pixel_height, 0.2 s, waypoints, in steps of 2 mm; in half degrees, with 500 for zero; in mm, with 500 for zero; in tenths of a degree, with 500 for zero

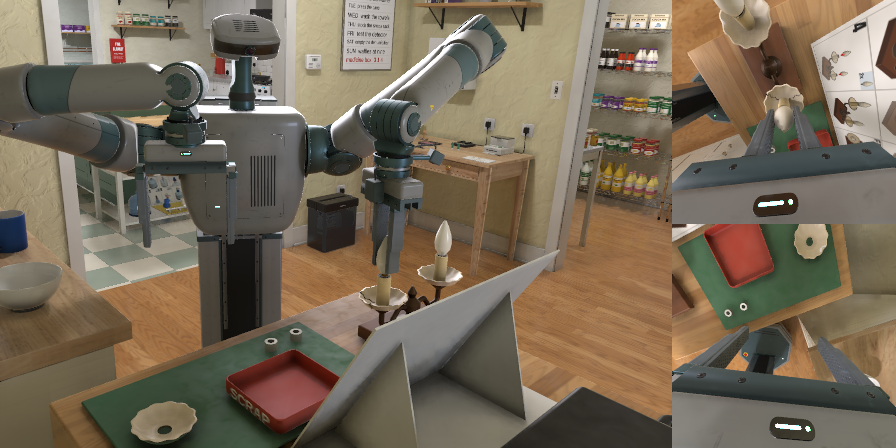R -241 341 942, 0 100 0, -97 0 -23, 128. L 106 392 989, 0 100 0, 48 0 -88, 34. Base. Camera 1473, 1 31 95, 100 -4 0

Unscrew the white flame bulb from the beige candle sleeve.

R189236566 L384262540500487500498 B500499500
